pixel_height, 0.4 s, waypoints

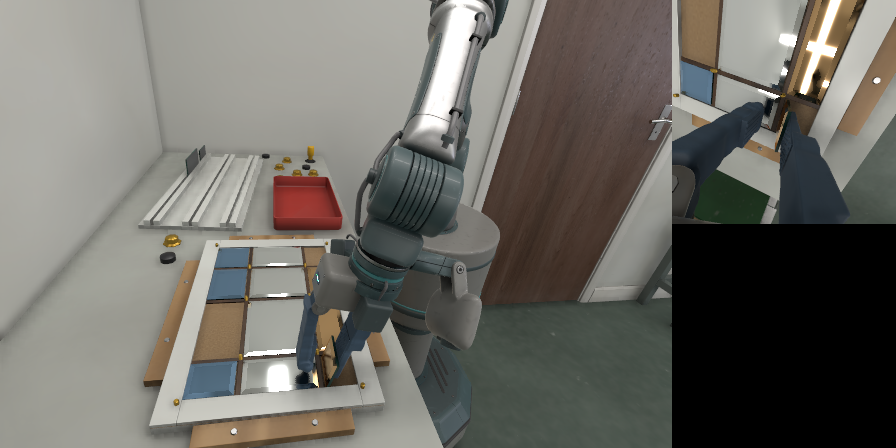R 24 371 312, -26 97 -4, 95 26 15, 26. Base. Camera 405, 4 48 88, 100 -8 0

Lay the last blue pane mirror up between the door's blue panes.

R348357037501500492508 B500500500
